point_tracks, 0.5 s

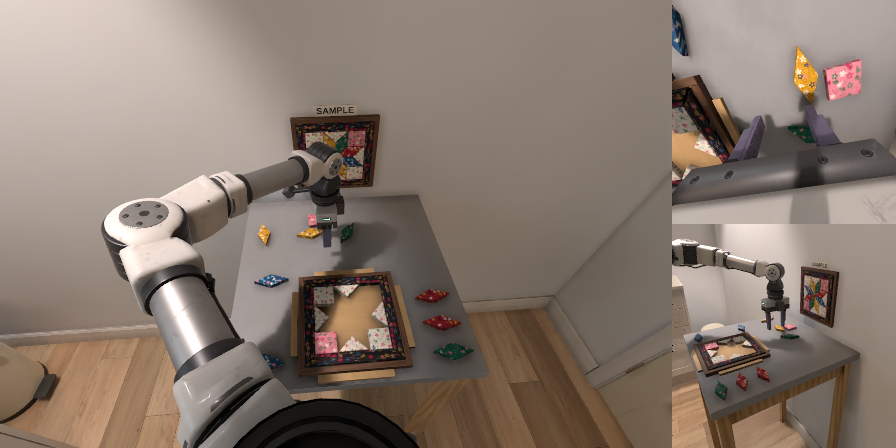R -26 24 809, 0 70 71, -10 -71 70, 58. Base. Head -4 46. Camera 644, 0 -70 -72
0: (323.9, 197.2, 0.724)
1: (326.4, 243.4, 0.782)
2: (324.0, 221.7, 0.836)
base: (0.000, 0.000, 0.000)
head: (-0.077, 0.799)

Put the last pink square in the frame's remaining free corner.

0: (313.7, 176.3, 0.793)
1: (316.5, 220.0, 0.852)
2: (314.6, 201.2, 0.906)
